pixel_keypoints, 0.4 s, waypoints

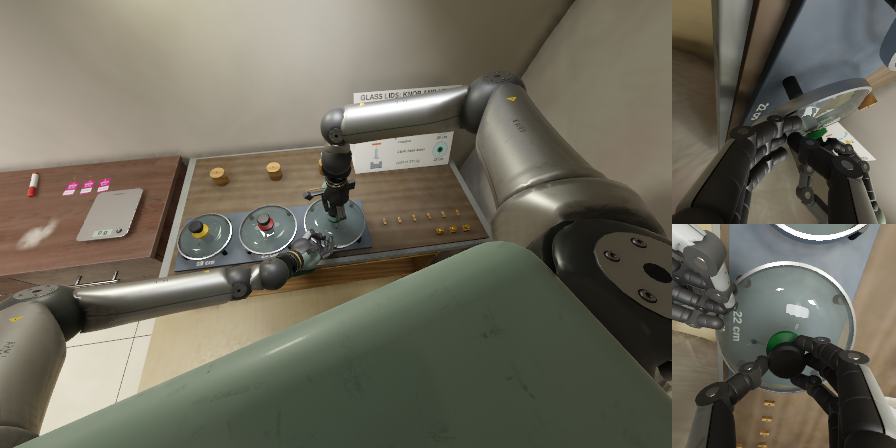R -1 -43 747, -1 50 86, -37 -80 46, 38, tips 0 -25 145, 23 21 146, 0 30 147, -23 13 144. L -38 57 731, 49 -27 83, -51 -86 2, 0, tips 0 13 142, 23 9 139, 0 -5 146, -23 -1 146. Base. Camera 737, 0 -51 -86

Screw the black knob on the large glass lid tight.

R499445502504491499495469503t500496500i500505500m500505500r500506501 L465546506486521505489529505t500489495i500495504m500506497r500505498 B500500500
